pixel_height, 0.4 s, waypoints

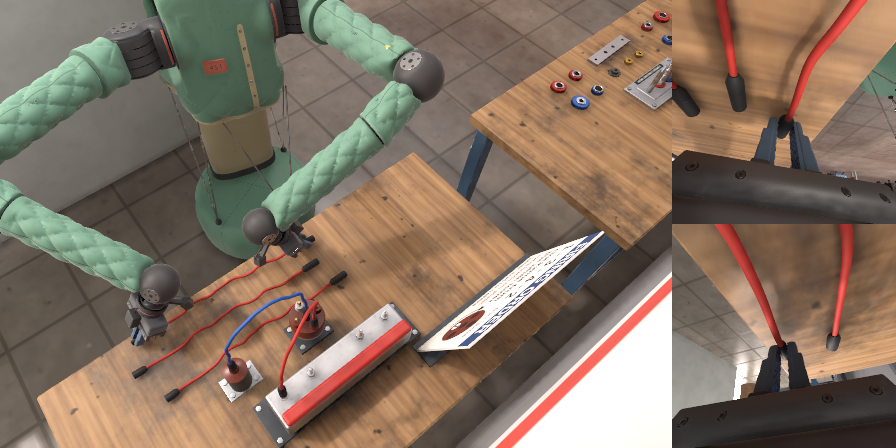R -478 1210 415, -44 84 -30, 56 0 -83, 11. L -85 1209 683, 43 85 30, -57 0 82, 17. Base. Camera 1242, 0 85 52, 100 0 0

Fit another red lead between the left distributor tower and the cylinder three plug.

R150317082528518449489 L321244083467500548483 B500501500
